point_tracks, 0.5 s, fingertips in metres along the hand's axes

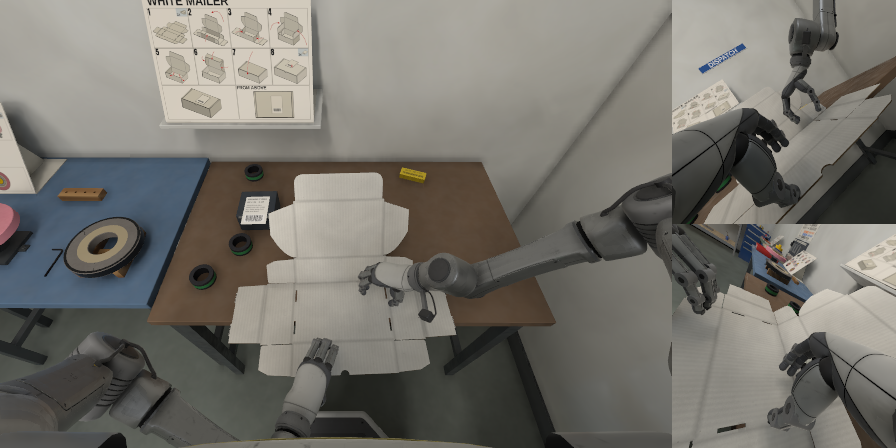R 111 190 775, -9 61 78, -86 -45 25, 60, tips 12 13 134, 25 89 135, 6 89 135, -11 89 132. L -21 325 678, 17 8 98, -25 97 -4, 59, tips 12 -13 134, 25 -88 136, 7 -89 135, -11 -89 131. Base. Head 0 52. Camera 779, 0 -62 -78
0: (387.7, 273.4, 0.680)
1: (390.9, 302.9, 0.765)
2: (363.9, 287.6, 0.785)
3 thumb: (0.012, 0.013, 0.134)
4 index: (0.025, 0.089, 0.135)
5 middle: (0.006, 0.089, 0.135)
6 ring: (-0.011, 0.089, 0.132)
10: (313.1, 388.2, 0.560)
11: (321.4, 380.7, 0.676)
12: (330.1, 347.0, 0.679)
13 thumb: (0.012, -0.013, 0.134)
14 index: (0.025, -0.088, 0.136)
15 middle: (0.007, -0.089, 0.135)
16 ring: (-0.011, -0.089, 0.131)
base: (0.000, 0.000, 0.000)
head: (0.000, 0.899)

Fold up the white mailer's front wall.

0: (367.9, 281.8, 0.711)
1: (377.3, 305.1, 0.801)
2: (348.9, 298.5, 0.811)
5 middle: (0.006, 0.088, 0.135)
10: (321.1, 377.9, 0.610)
11: (328.2, 372.8, 0.726)
12: (336.6, 341.6, 0.729)
15 middle: (0.007, -0.089, 0.136)
head: (-0.001, 0.899)
